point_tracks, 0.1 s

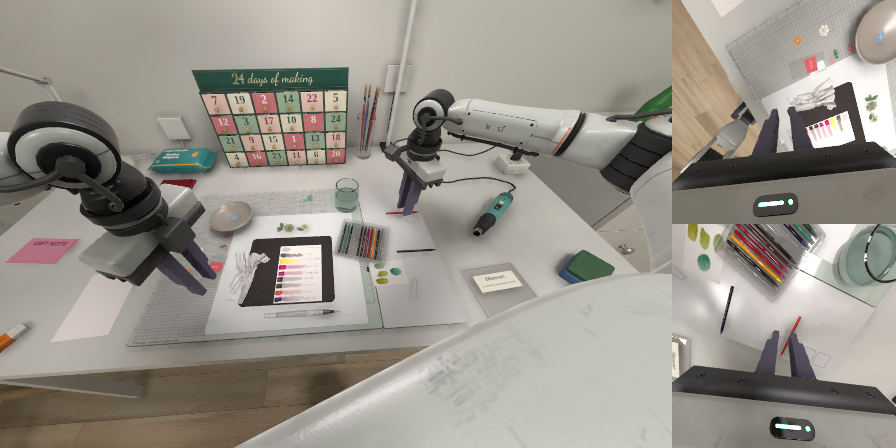R 191 -46 621, 2 66 75, -32 -71 63, 19. L -237 100 396, 0 66 75, 23 -73 64, 20. Base. Head -22 49. Camera 482, 0 -66 -75
0: (414.6, 170.3, 0.531)
1: (407.6, 211.2, 0.609)
2: (400.3, 201.8, 0.634)
10: (161.4, 238.7, 0.306)
11: (207.9, 270.1, 0.409)
12: (194.1, 290.1, 0.384)
base: (0.000, 0.000, 0.000)
head: (-0.391, 0.851)

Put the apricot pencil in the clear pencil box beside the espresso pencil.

0: (421.5, 167.7, 0.538)
1: (412.7, 209.4, 0.613)
2: (406.6, 198.6, 0.642)
10: (161.3, 238.7, 0.306)
11: (207.9, 270.1, 0.409)
12: (194.1, 290.2, 0.383)
